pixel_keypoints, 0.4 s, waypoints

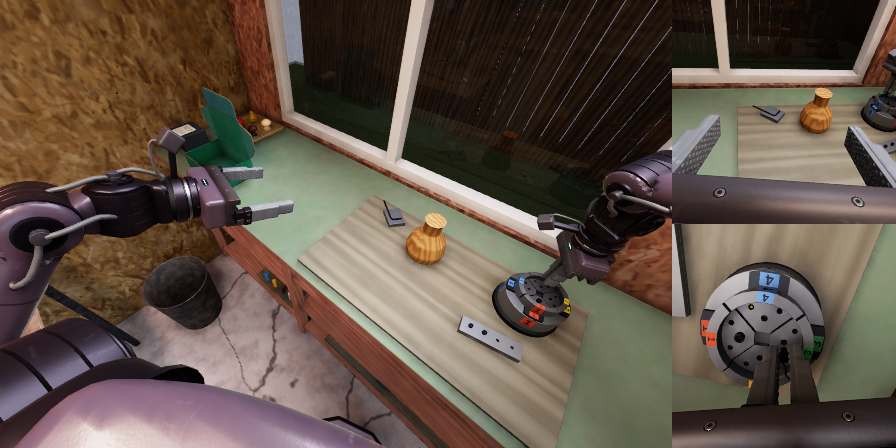R 482 122 584, -1 68 73, 37 -68 63, 8. L -118 -63 464, 78 -19 60, 58 58 -58, 110. Base. Camera 637, 0 -68 -74

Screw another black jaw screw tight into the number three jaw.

R749533507711587510710576501 L360459500
